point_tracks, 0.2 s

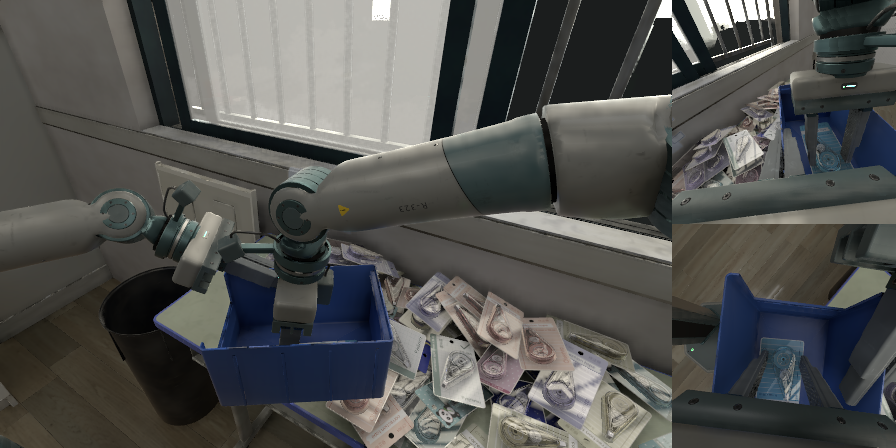R -74 194 522, -17 84 52, -3 -53 85, 57. L -70 95 559, 87 40 29, 6 50 -86, 3. Camera 611, 0 -85 -53
0: (294.4, 294.0, 0.460)
1: (282.9, 376.0, 0.489)
2: (287.8, 332.1, 0.555)
10: (219.3, 253.9, 0.524)
11: (291.0, 286.9, 0.550)
12: (291.7, 277.7, 0.569)

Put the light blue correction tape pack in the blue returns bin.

0: (293.5, 285.5, 0.452)
1: (281.8, 369.3, 0.482)
2: (286.9, 325.6, 0.547)
10: (219.1, 253.4, 0.524)
11: (291.0, 285.8, 0.550)
12: (291.7, 277.8, 0.567)
